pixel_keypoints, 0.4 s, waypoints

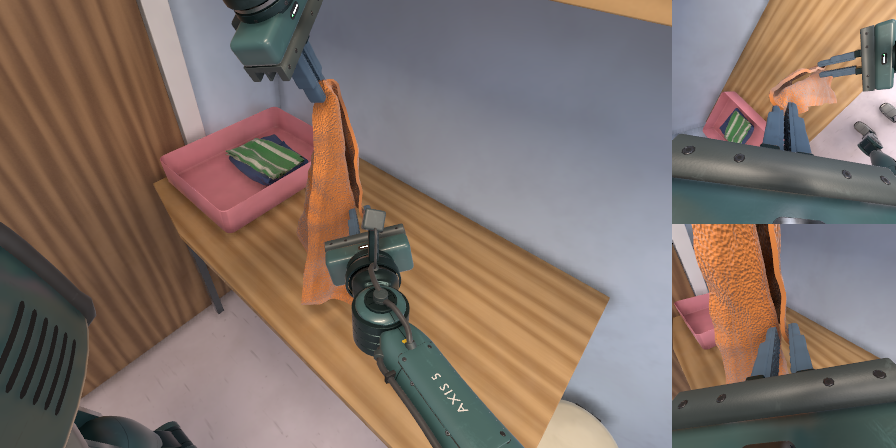R 40 -13 568, -4 -58 82, 97 -24 -11, 13. L -24 -168 446, 35 38 86, -29 91 -29, 4. Base. Camera 1475, 2 -69 -72

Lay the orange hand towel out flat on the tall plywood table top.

R534561503519487501531483504 L430166499476311498483284501 B500500500
